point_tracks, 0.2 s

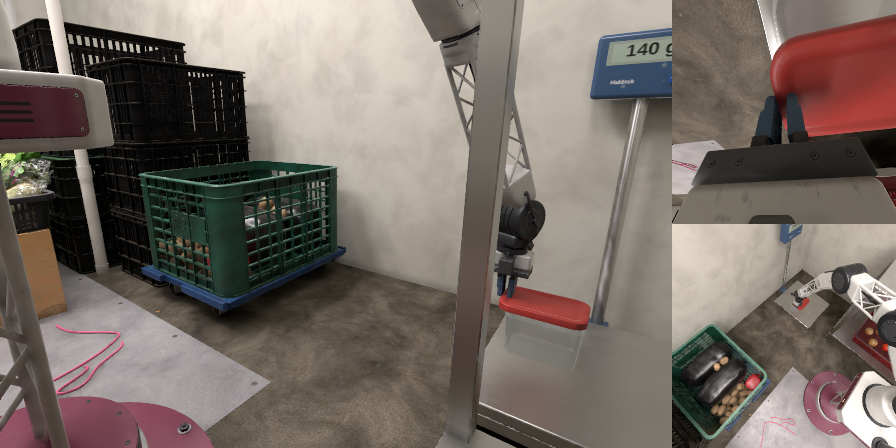R 420 163 912, 1 96 26, 80 15 -58, 11. Camera 643, -1 -96 -27
0: (511.1, 242.9, 0.881)
1: (498.6, 287.6, 0.921)
2: (512.0, 290.8, 0.904)

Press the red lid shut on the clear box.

0: (516.0, 238.8, 0.907)
1: (506.0, 282.9, 0.944)
2: (514.5, 284.8, 0.933)
